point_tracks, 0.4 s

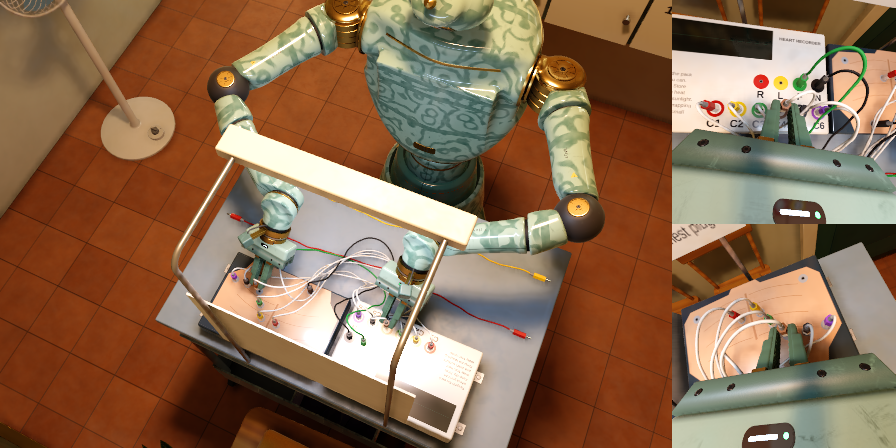R -176 130 1427, -30 84 44, -85 -45 28, 12. L 114 206 1352, -32 82 47, -83 -48 28, 12. Base. Camera 1429, -5 -42 -91
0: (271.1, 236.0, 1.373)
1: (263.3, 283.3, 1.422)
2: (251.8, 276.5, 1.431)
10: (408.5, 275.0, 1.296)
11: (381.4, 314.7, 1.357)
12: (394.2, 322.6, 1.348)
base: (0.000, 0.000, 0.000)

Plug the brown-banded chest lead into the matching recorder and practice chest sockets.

0: (272.1, 237.9, 1.382)
1: (262.2, 283.6, 1.433)
2: (255.0, 279.4, 1.439)
10: (408.5, 276.9, 1.305)
11: (383.9, 317.7, 1.365)
12: (392.0, 322.6, 1.359)
